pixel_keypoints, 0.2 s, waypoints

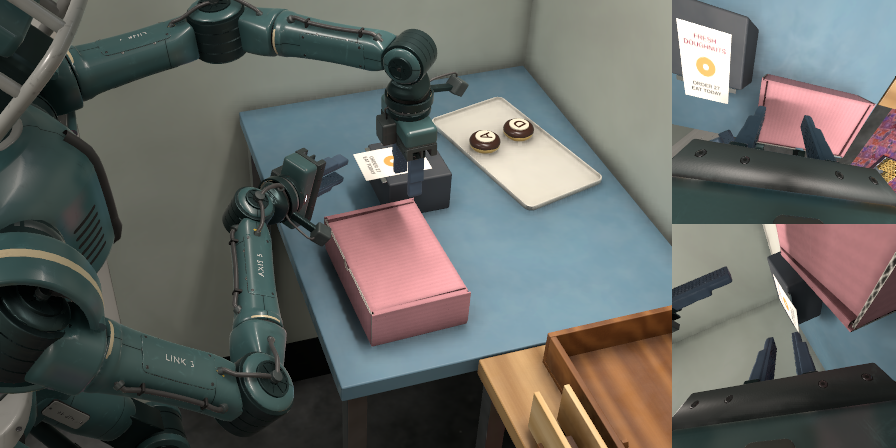R 1 -85 1557, 61 -34 72, -23 79 57, 23. L 108 -72 1485, 3 76 65, 30 62 -73, 50. Base. Camera 1877, -1 -76 -65

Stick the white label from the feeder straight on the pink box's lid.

R451454499 L571329500577445502563410498 B500500500
